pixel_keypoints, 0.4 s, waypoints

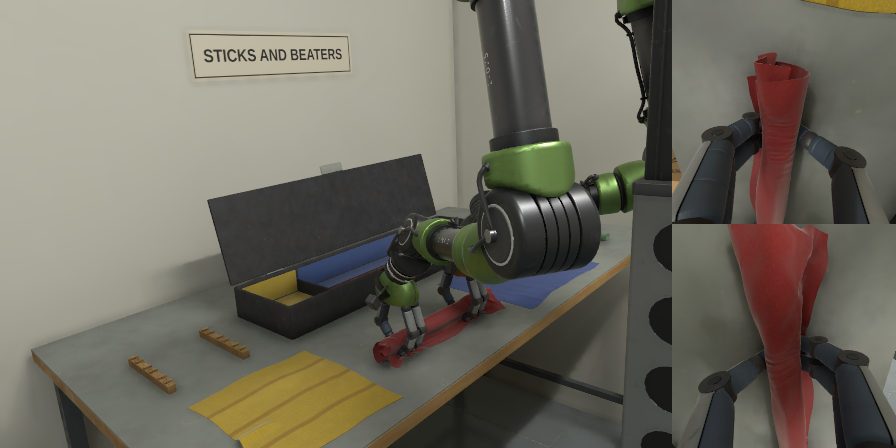R 274 190 1159, 8 97 24, 69 12 -72, 14, tips 0 -15 144, 12 16 146, -12 15 146. L 123 233 1033, 8 97 24, -68 -12 72, 11, tips 0 13 144, 12 -14 146, -12 -15 145. Base. Camera 1295, -8 -97 -24

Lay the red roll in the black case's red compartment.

R622545499620622495628626504t500506498i500495499m500495499 L559586498558671495566675502t500493498i500504499m500505499 B500500500
